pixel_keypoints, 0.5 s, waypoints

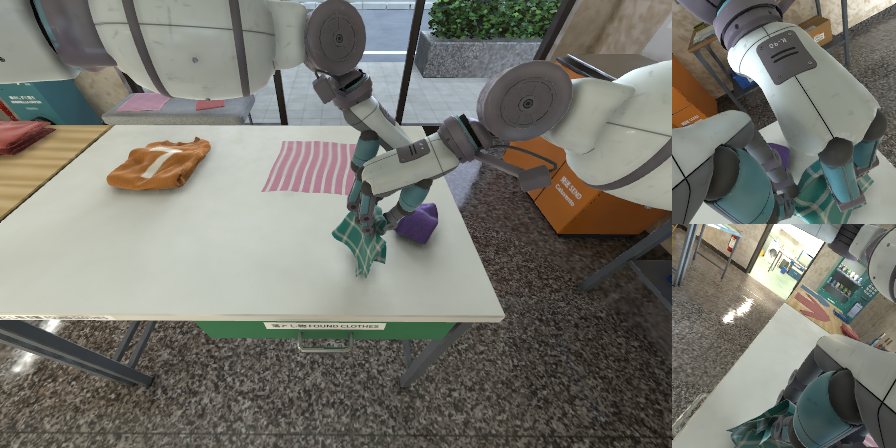R 66 3 445, -16 65 74, -99 -11 -12, 0, tips 21 47 154, 29 65 155, 5 66 155. L 69 -58 496, -16 75 64, -99 -13 -10, 0, tips 19 -47 152, 31 -61 155, 6 -55 151. Base. Head 0 48. Camera 1269, 0 -67 -74

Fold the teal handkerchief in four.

R548391450544485459529485464t504536484i500477489m501488494 L541340461527439470541439467t506471487i497522489m500505498 B500500500
